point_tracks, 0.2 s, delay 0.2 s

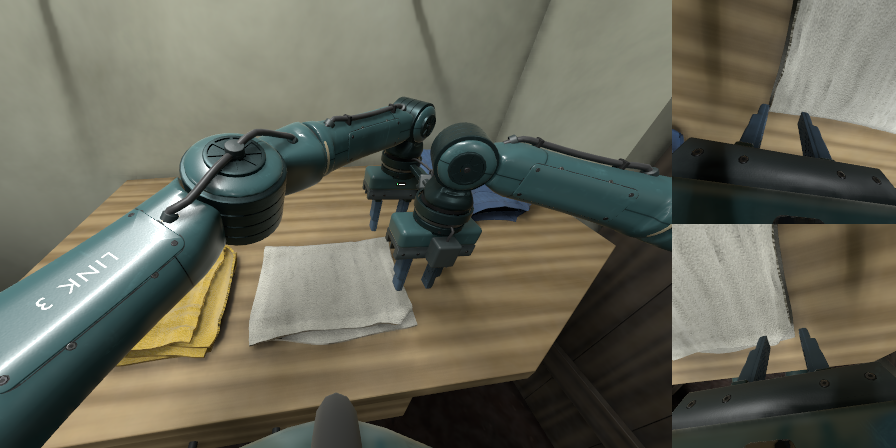R 124 91 407, -7 79 61, 99 -3 16, 40. L 103 0 531, -8 80 60, -99 2 -16, 40. Base. Head 0 38. Camera 1181, 0 -79 -62
0: (435.7, 219.5, 0.334)
1: (394.7, 280.5, 0.402)
2: (429.6, 278.1, 0.411)
10: (397.2, 170.2, 0.459)
11: (370.4, 223.2, 0.526)
12: (397.8, 222.7, 0.536)
base: (0.000, 0.000, 0.000)
head: (0.002, 0.663)

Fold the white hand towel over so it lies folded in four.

0: (424.8, 236.2, 0.361)
1: (388.1, 290.7, 0.429)
2: (421.0, 288.2, 0.438)
10: (395.8, 186.5, 0.480)
11: (370.2, 235.5, 0.547)
12: (396.6, 234.8, 0.556)
